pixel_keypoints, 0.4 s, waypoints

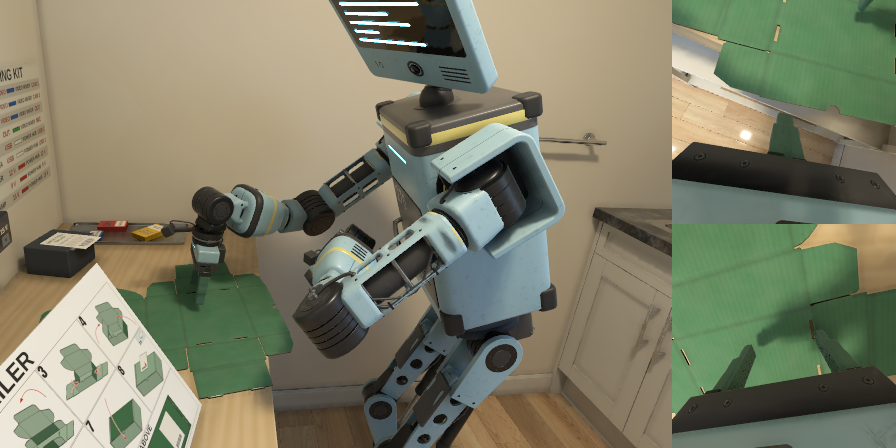R -323 152 1102, -25 92 29, -36 -37 86, 84. L -84 209 1073, -61 79 8, -36 -37 86, 0. Base. Camera 599, 9 -93 -36

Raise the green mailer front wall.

R370534504364621504359588504 L492588508460646508462653508 B500500500
